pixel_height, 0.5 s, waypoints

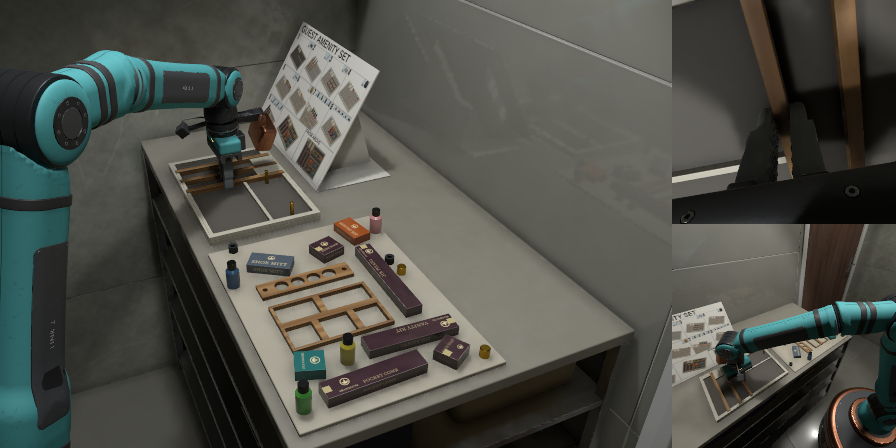R -241 717 1317, 0 100 0, -42 0 91, 11. Camera 744, 0 53 85, 100 -1 0

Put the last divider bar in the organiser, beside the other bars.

R226181025500500500515
